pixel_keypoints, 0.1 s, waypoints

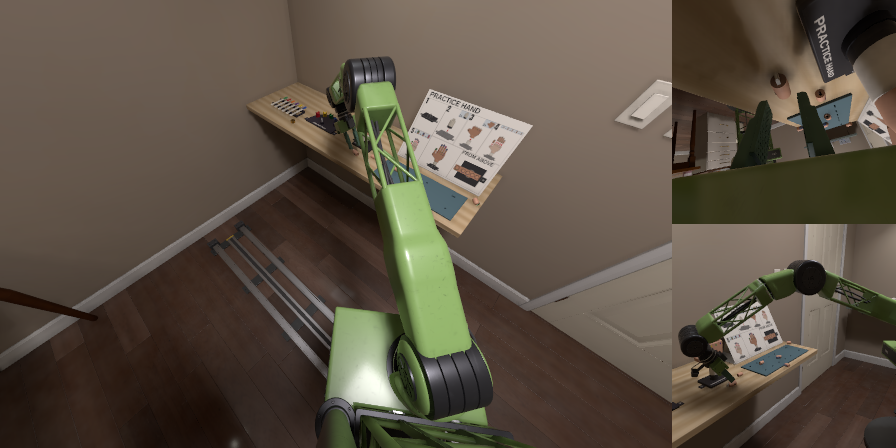R 94 -379 1109, 36 85 40, 85 -47 23, 33. Base. Camera 725, 0 -58 -82

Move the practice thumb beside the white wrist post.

R510352513513392507522385507 B500500500
